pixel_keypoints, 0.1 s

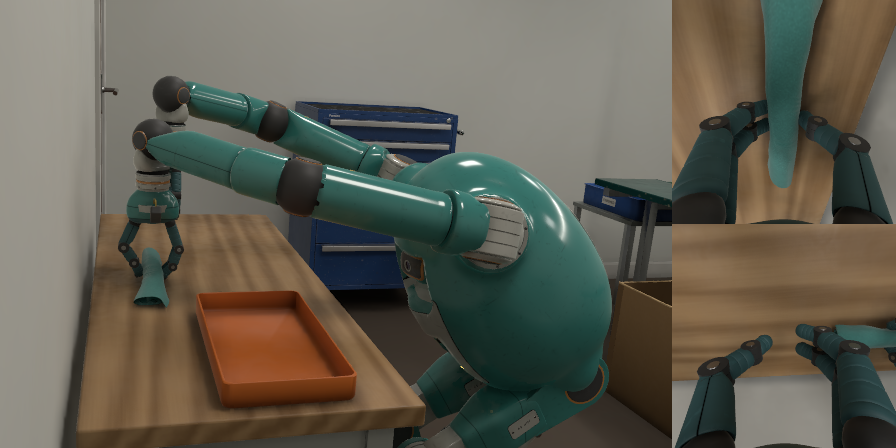R -343 -30 1510, -7 97 23, 25 24 -94, 25, tips 0 -22 145, 12 21 147, -12 20 147. L -334 80 1333, -7 97 22, -97 -1 -26, 26, tips 0 23 146, 12 -21 147, -12 -20 148. Base. Camera 422, 7 -97 -22

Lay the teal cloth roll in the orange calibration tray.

R335391500333473498334480502t500500500i500500500m500500500 L317449497308545498325546495t500481493i500515495m500516494
